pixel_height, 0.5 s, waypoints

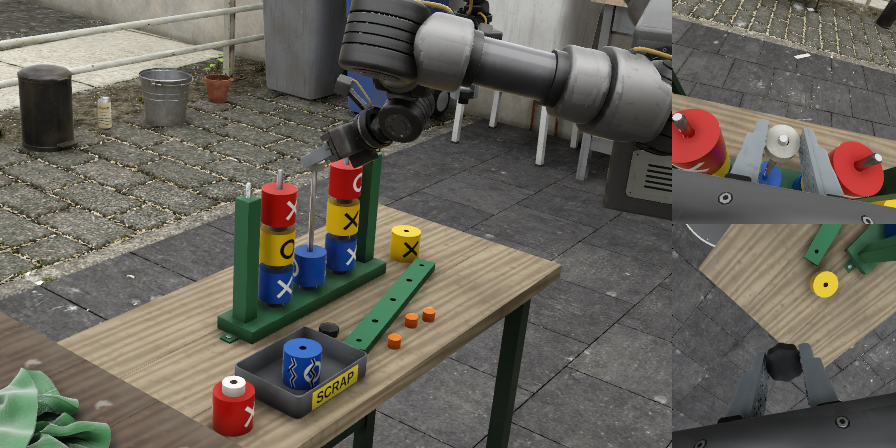R 276 455 1789, 0 100 0, -94 0 -35, 29. L -1 516 1523, -65 57 51, 61 0 79, 30. Base. Camera 783, 2 38 92, 100 -6 0

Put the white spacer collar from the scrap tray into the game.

R463091328500500500489 L312216160500500500489 B500500500
